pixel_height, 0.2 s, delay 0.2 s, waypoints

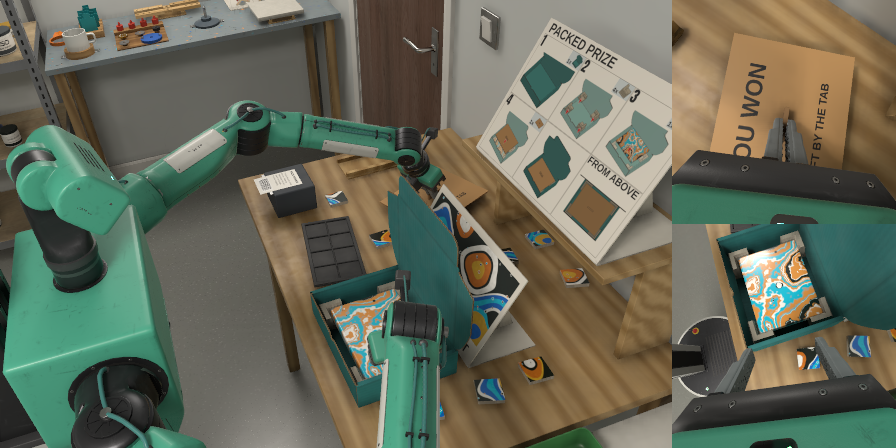R 45 862 735, -6 85 52, 98 -4 19, 80. L 178 983 1367, 34 88 31, 67 0 -74, 5. Base. Camera 1020, -5 62 79, 100 7 0

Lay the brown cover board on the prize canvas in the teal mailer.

R398351158 L431190043500501500495 B500500500
